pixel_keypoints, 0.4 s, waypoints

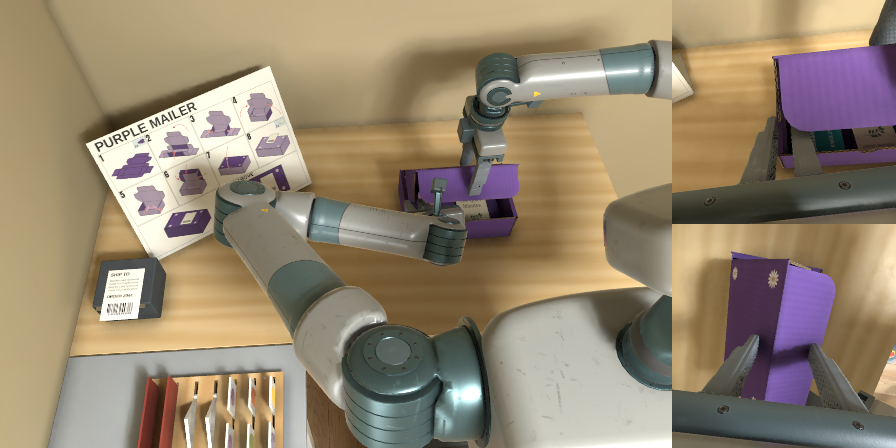R 278 -101 1141, 3 54 84, 9 84 -54, 66. L 169 -39 1192, -5 -26 96, 99 -12 2, 16. Base. Camera 1081, -3 -56 -83

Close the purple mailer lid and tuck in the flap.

R644369501629403500637450503 L557466486565471489548474492 B500500500
